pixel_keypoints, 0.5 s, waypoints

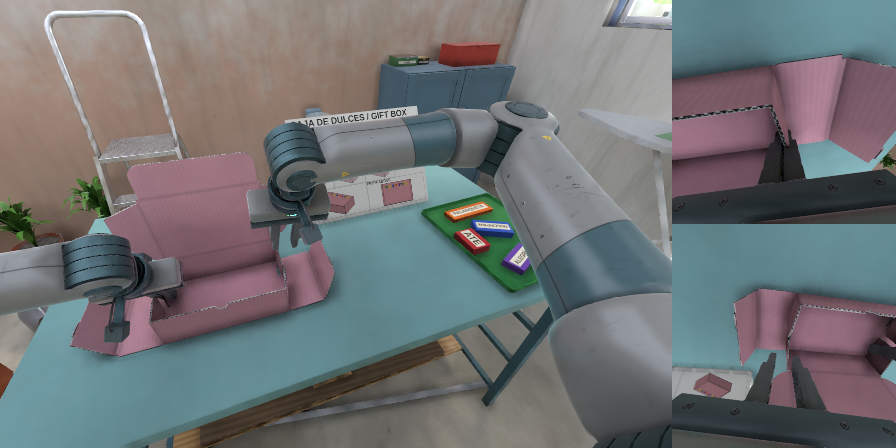R -107 37 598, -21 48 86, -95 13 -30, 28. L -362 149 622, -18 36 91, -95 20 -26, 2. Base. Head -21 37. Camera 1315, 0 -80 -61

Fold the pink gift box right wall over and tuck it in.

R527481616506529592467504510 L312590514332606512340604509 B500500500
